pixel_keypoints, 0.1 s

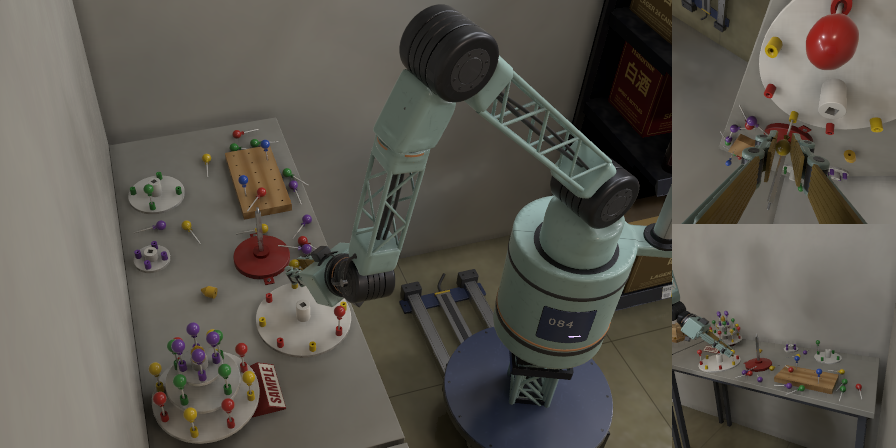R -85 103 1791, -42 0 91, -75 56 -35, 23. Base. Camera 1397, 0 -72 -69

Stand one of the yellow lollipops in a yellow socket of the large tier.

R484570500472555501453575499 B500500500
